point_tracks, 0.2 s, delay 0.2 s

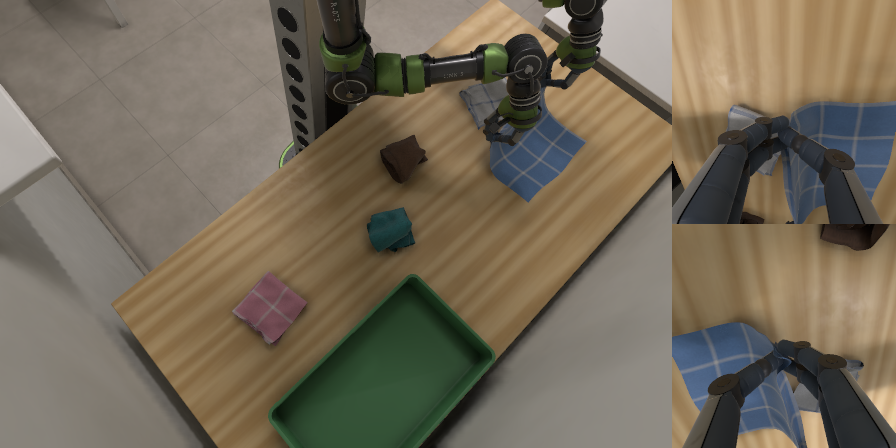R 394 -222 1017, -10 23 97, -63 -76 11, 0, tips 0 -8 145, 12 2 147, -12 3 148. L 545 -368 1056, -9 22 97, 59 80 -12, 0, tips 0 3 144, 12 -3 146, -12 -1 146. Base. Camera 1750, 1 -33 -94
0: (519.3, 109.8, 0.901)
1: (496.3, 136.6, 1.016)
2: (490.8, 130.7, 1.018)
3: (0.000, -0.008, 0.145)
4: (0.012, 0.002, 0.147)
5: (-0.012, 0.003, 0.148)
10: (577.5, 50.8, 0.939)
11: (549.0, 83.0, 1.054)
12: (543.9, 77.2, 1.057)
13: (0.000, 0.003, 0.144)
14: (0.012, -0.003, 0.146)
15: (-0.012, -0.001, 0.146)
base: (0.000, 0.000, 0.000)

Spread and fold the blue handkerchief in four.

0: (532.4, 122.3, 0.892)
1: (506.1, 146.1, 1.008)
2: (500.5, 139.8, 1.010)
3: (0.000, 0.017, 0.130)
4: (0.012, -0.019, 0.135)
5: (-0.012, -0.020, 0.135)
10: (592.4, 63.1, 0.929)
11: (560.4, 92.6, 1.045)
12: (555.4, 86.4, 1.046)
13: (0.000, -0.019, 0.130)
14: (0.012, 0.015, 0.136)
15: (-0.012, 0.016, 0.136)
